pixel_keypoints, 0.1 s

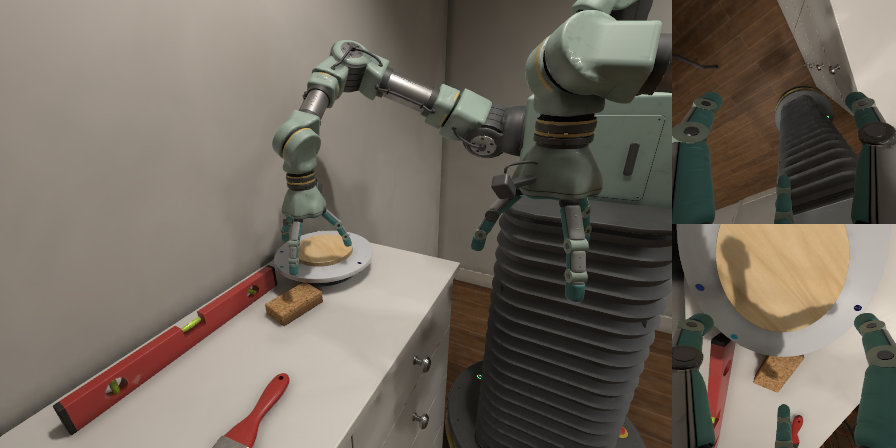R -60 57 792, 7 91 41, 69 26 -68, 142, tips 0 -89 142, 77 45 143, -77 44 143. L 277 41 475, 8 91 40, -82 -17 55, 142, tips 0 82 147, 71 -41 147, -71 -41 147. Camera 471, -8 -91 -40

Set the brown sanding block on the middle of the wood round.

R460482446443541452492579447t500500500i499500500m500500500 L719414500641526500779565500
